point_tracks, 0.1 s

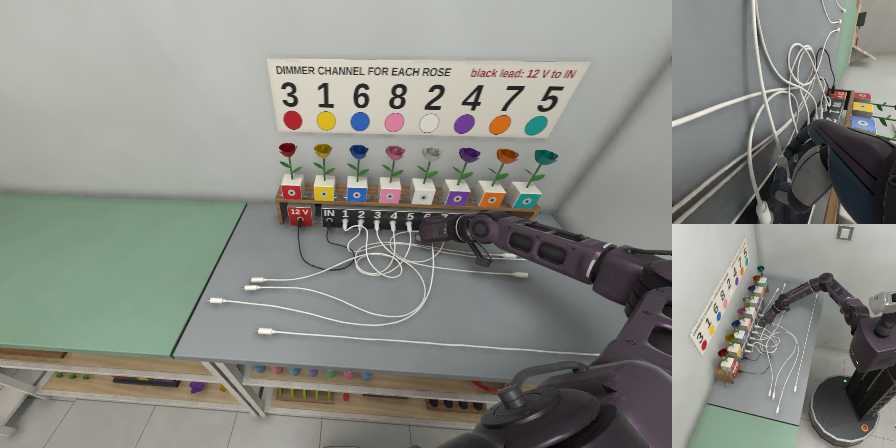R 258 30 718, 21 2 98, -97 9 21, 2, tips 14 28 90, 15 48 92, 5 37 53, -8 36 47, -18 35 43. Base. Camera 542, 0 -73 -68
0: (435.8, 234.9, 0.600)
1: (432.6, 233.5, 0.715)
2: (424.1, 234.2, 0.720)
3: (0.014, 0.028, 0.090)
4: (0.015, 0.048, 0.092)
5: (0.005, 0.037, 0.053)
6: (-0.008, 0.036, 0.047)
7: (-0.018, 0.035, 0.043)
base: (0.000, 0.000, 0.000)

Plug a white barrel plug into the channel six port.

0: (433.4, 231.9, 0.613)
1: (428.8, 230.6, 0.729)
2: (421.4, 231.4, 0.733)
3: (0.016, 0.040, 0.084)
4: (0.018, 0.037, 0.084)
5: (0.005, 0.037, 0.052)
6: (-0.009, 0.036, 0.047)
